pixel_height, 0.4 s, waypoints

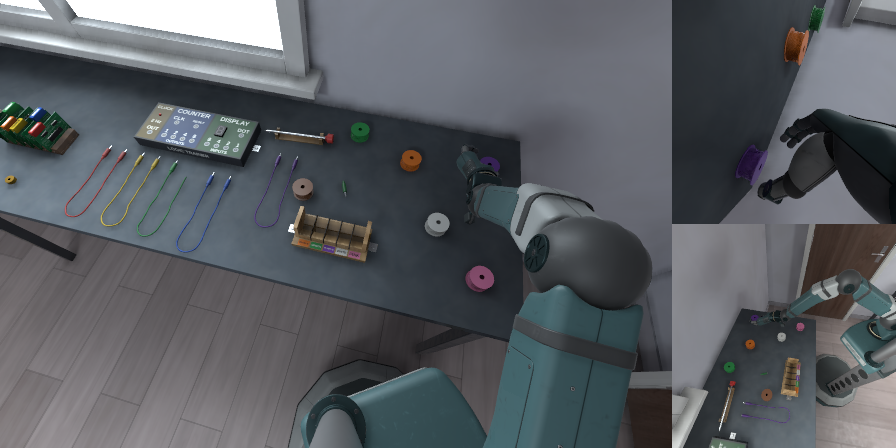R 401 678 528, 73 50 47, -55 0 84, 68, tips 15 5 125, 21 88 126, 4 88 125. Base. Head 72 63. Camera 735, 0 89 45, 100 0 0

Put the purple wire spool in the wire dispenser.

R484167017500503500501t500500500i500500500m500500500 B500500500 E500500
